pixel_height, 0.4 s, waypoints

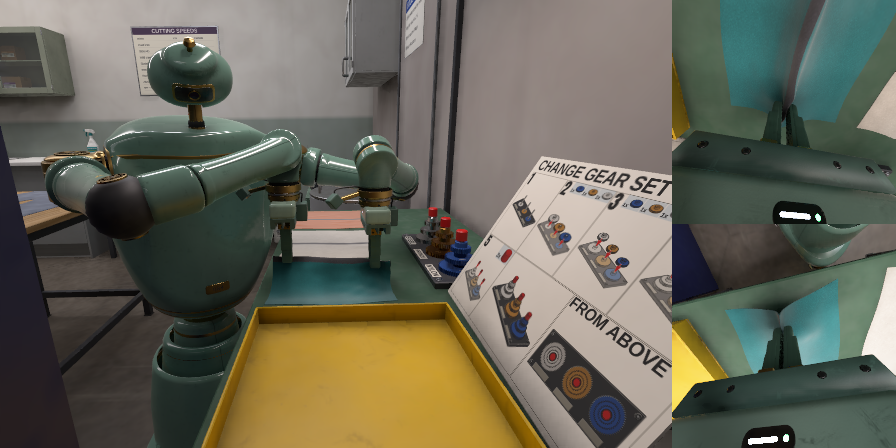R -105 258 711, 0 100 0, -4 0 100, 2. L 76 272 713, 1 100 0, -3 0 100, 8. Base. Camera 322, 0 26 97, 100 1 0

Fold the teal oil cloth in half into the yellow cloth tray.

R290238104499499501501 L379238100501500500496 B500500500
